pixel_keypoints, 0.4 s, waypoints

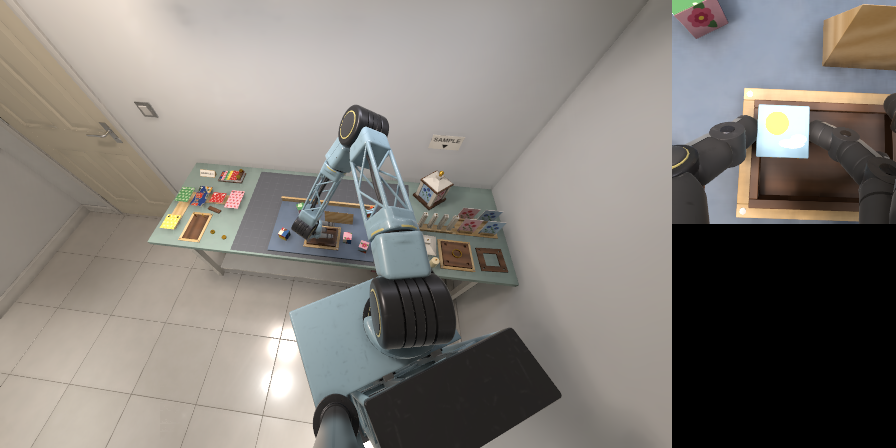R -116 24 1279, 6 4 100, 99 11 -6, 41, tips 0 -34 176, 30 94 176, 0 30 178, -30 94 176. Base. Head -22 57. Camera 1154, 0 -54 -84

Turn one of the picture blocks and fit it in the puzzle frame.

R474504499470504500484506499t500496500i500501500m500503500r500501500 B500500500
